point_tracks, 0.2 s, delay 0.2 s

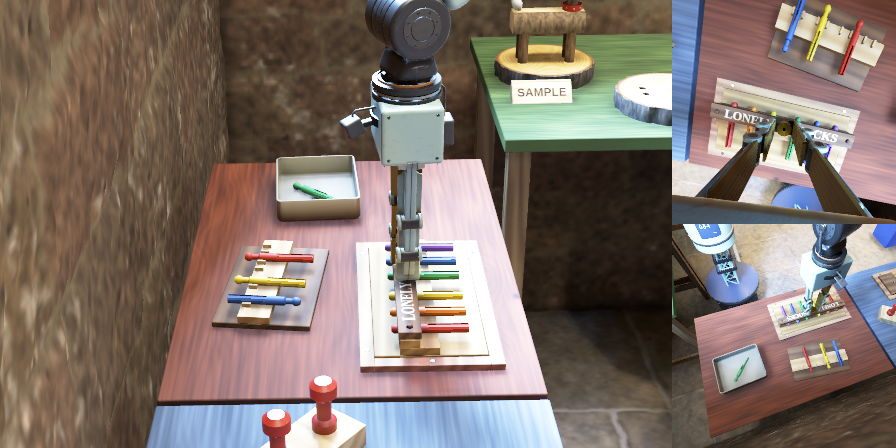R 96 43 1558, 2 89 46, -9 -46 88, 35. Camera 837, -2 -89 -46
0: (404.7, 176.1, 1.502)
1: (406.9, 264.0, 1.533)
2: (401.1, 244.8, 1.582)

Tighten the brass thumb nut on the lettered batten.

0: (404.3, 175.7, 1.503)
1: (409.0, 263.5, 1.534)
2: (398.8, 245.0, 1.582)
